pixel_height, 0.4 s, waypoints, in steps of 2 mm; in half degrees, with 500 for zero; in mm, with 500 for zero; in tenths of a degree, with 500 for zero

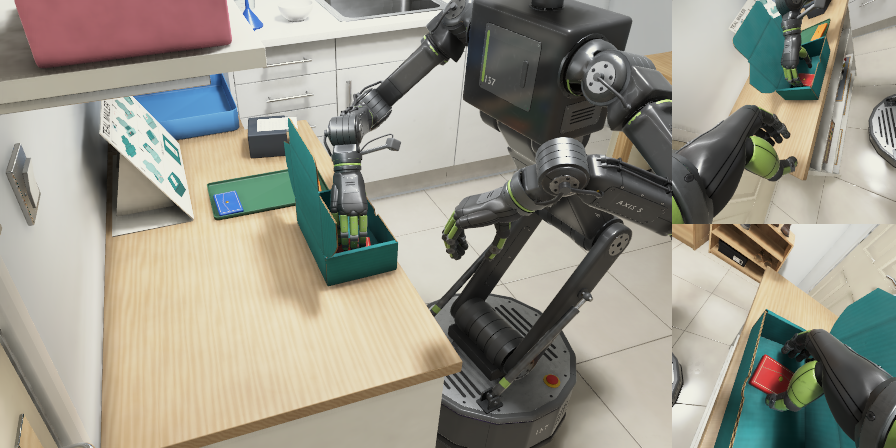R 24 737 982, -1 100 1, 6 1 -100, 71, tips 15 4 124, 21 90 125, 4 90 125, -13 90 122, -27 88 109. L 220 597 745, 1 100 1, 87 0 -49, 31, tips 15 -24 124, 21 -70 126, 4 -70 125, -12 -70 122, -27 -72 110. Base. Camera 1589, -2 59 81, 100 3 0

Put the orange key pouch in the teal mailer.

R346195458500497500499t500499500m500500500r500500500l499503499 L475248496500500500501t501500500i500500500m500500500l500500500 B500500500
